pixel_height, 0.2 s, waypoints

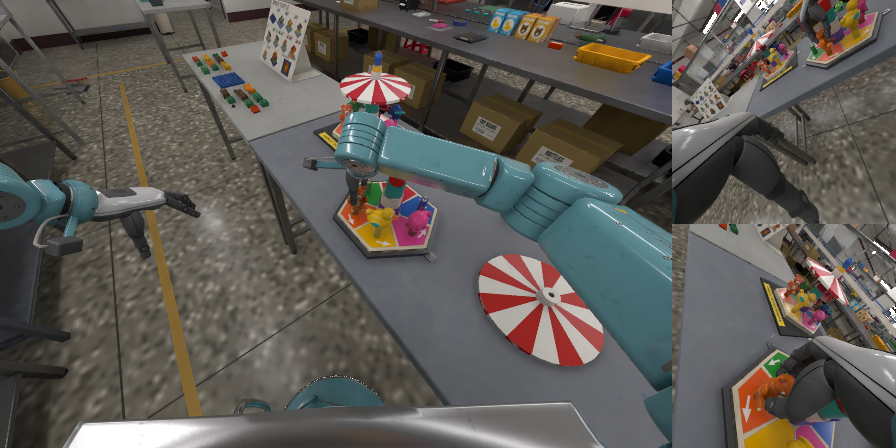R 51 395 395, 0 100 -6, 27 5 96, 31, tips 15 23 124, 22 69 125, 4 69 125. L -342 377 271, 0 100 0, -47 0 -88, 96, tips 15 12 123, 21 -106 124, 4 -106 125. Base. Camera 486, 0 79 61, 100 0 0

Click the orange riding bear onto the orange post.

R355196084500500500486t503530490i498480494m501490496 L170230109500500500500 B500500500
